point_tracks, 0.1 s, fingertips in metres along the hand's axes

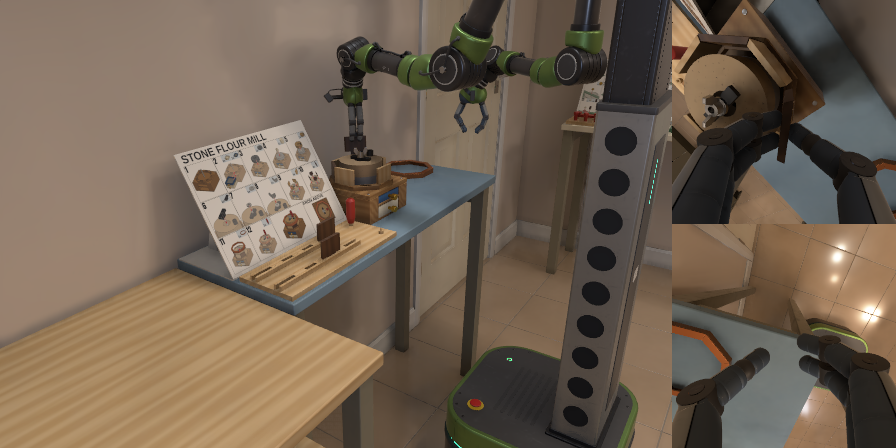R 464 -329 1879, 4 92 38, 96 7 -26, 26, tips 0 -22 146, 12 20 147, -12 21 147. L 56 -259 1604, 6 98 17, -11 -17 98, 3, tips 0 11 145, 12 -9 147, -12 -10 147. Base. Camera 1387, -3 -92 -38
0: (472.2, 91.7, 1.833)
1: (463.3, 127.0, 1.885)
2: (476.9, 127.3, 1.873)
3 thumb: (0.000, -0.022, 0.146)
4 index: (0.012, 0.020, 0.147)
5 middle: (-0.012, 0.021, 0.147)
10: (351.8, 92.9, 1.583)
11: (353.5, 134.8, 1.615)
12: (354.6, 134.8, 1.592)
13 thumb: (0.000, 0.011, 0.145)
14 index: (0.012, -0.009, 0.147)
15 middle: (-0.012, -0.010, 0.147)
base: (0.000, 0.000, 0.000)

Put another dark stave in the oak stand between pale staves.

0: (472.3, 91.6, 1.832)
1: (463.4, 126.9, 1.884)
2: (477.1, 127.2, 1.872)
3 thumb: (0.000, -0.023, 0.145)
4 index: (0.012, 0.021, 0.147)
5 middle: (-0.012, 0.022, 0.147)
10: (352.5, 94.4, 1.586)
11: (353.9, 136.2, 1.617)
12: (355.0, 136.3, 1.597)
13 thumb: (0.000, 0.001, 0.141)
14 index: (0.012, -0.001, 0.143)
15 middle: (-0.012, -0.003, 0.144)
